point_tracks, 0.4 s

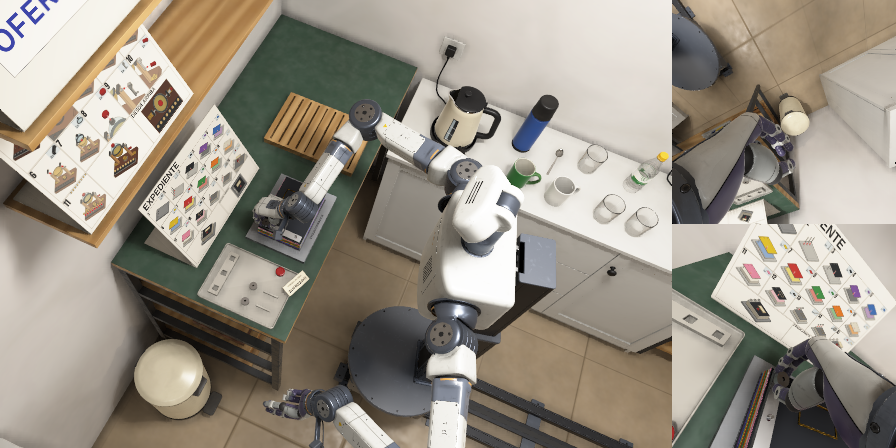R -221 -4 1799, -13 42 90, -87 -48 10, 16, tips 15 32 123, 24 62 125, 6 65 126, -10 42 56, -22 42 51. L -172 474 1481, -96 -7 28, -21 -48 -85, 10, tips 15 -34 124, 24 -59 125, 7 -60 125, -10 -40 66, -21 -39 59. Camera 1703, 10 -45 -89
0: (266.0, 204.7, 1.692)
1: (270.2, 224.6, 1.797)
2: (260.5, 219.2, 1.801)
3: (0.015, 0.032, 0.123)
4: (0.024, 0.062, 0.125)
5: (0.006, 0.065, 0.126)
6: (-0.010, 0.042, 0.056)
7: (-0.022, 0.042, 0.051)
10: (312.6, 412.2, 1.447)
11: (267.3, 403.4, 1.468)
12: (270.9, 405.8, 1.493)
13: (0.015, -0.034, 0.124)
14: (0.024, -0.059, 0.125)
15: (0.007, -0.060, 0.125)
16: (-0.010, -0.040, 0.066)
17: (-0.021, -0.039, 0.059)

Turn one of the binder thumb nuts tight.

0: (264.1, 204.8, 1.691)
1: (265.4, 224.5, 1.796)
2: (264.8, 218.6, 1.804)
3: (0.016, 0.039, 0.122)
4: (0.023, 0.059, 0.125)
5: (0.006, 0.058, 0.123)
6: (-0.010, 0.043, 0.055)
7: (-0.021, 0.042, 0.051)
10: (312.7, 412.1, 1.447)
11: (267.3, 403.3, 1.468)
12: (270.9, 405.6, 1.493)
15: (0.006, -0.060, 0.125)
16: (-0.010, -0.040, 0.065)
